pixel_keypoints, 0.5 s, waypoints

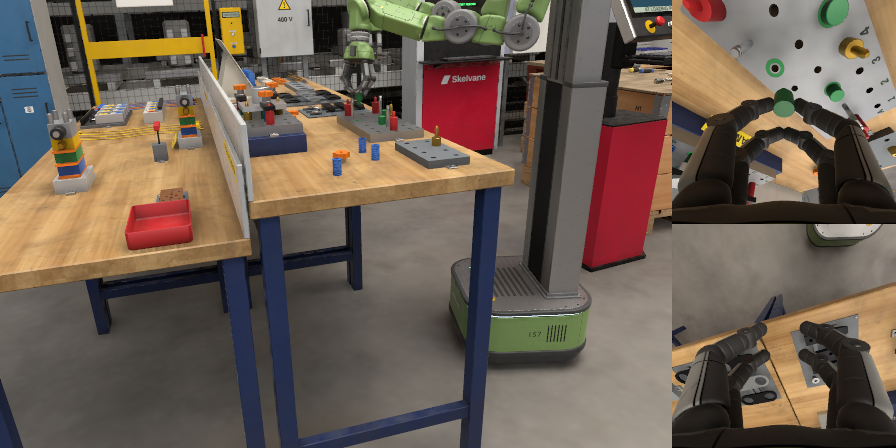R 153 -672 2105, 4 93 37, 0 37 -93, 36, tips 18 -26 146, 18 26 147, -18 26 147, -18 -26 147. L 66 -419 1662, -6 98 18, 87 14 -47, 18, tips 18 17 147, 18 -17 146, -18 -6 142, -18 6 142. Base. Camera 1225, -4 -93 -37

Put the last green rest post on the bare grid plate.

R536202500536249497537250502t500500501i500500500m500500500r500500500 L520265520520323522514323518t500484493i500524489m500510495r500489494 B500500500
